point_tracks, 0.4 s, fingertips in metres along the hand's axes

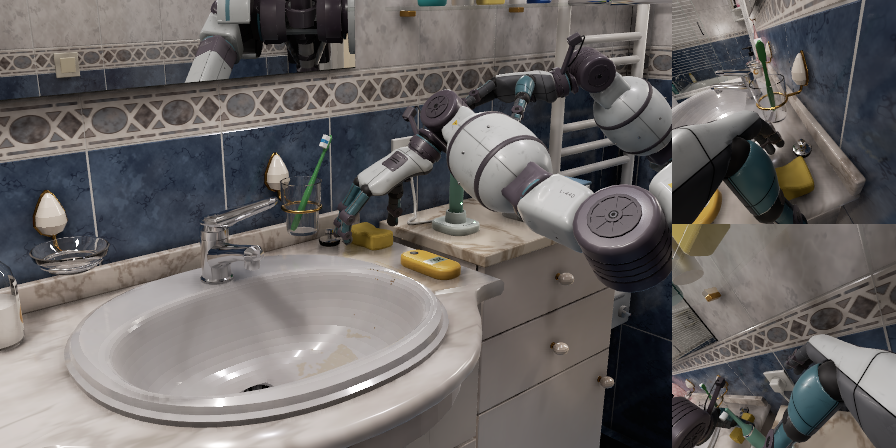R 317 -229 1531, -63 65 -42, -70 -24 68, 119, tips 21 -14 152, 30 130 154, 6 130 155. L 63 1 1402, -19 82 54, 79 -20 58, 106, tips 21 5 153, 30 -123 154, 6 -120 155. Camera 1312, -2 -96 -29
0: (515.8, 81.5, 1.582)
1: (514.3, 118.7, 1.484)
2: (458.9, 109.5, 1.578)
3 thumb: (0.021, -0.014, 0.152)
4 index: (0.030, 0.130, 0.154)
5 middle: (0.006, 0.130, 0.155)
10: (381.4, 169.7, 1.338)
11: (392.0, 217.0, 1.439)
12: (341.9, 230.1, 1.366)
13 thumb: (0.021, 0.005, 0.153)
14 index: (0.030, -0.123, 0.154)
15 middle: (0.006, -0.120, 0.155)

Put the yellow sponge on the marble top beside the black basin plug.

0: (515.9, 81.5, 1.582)
1: (514.3, 118.6, 1.484)
2: (458.9, 109.5, 1.578)
10: (390.1, 145.0, 1.305)
11: (400.3, 195.1, 1.406)
12: (349.3, 207.3, 1.333)
13 thumb: (0.021, 0.006, 0.153)
14 index: (0.030, -0.121, 0.155)
15 middle: (0.006, -0.121, 0.154)
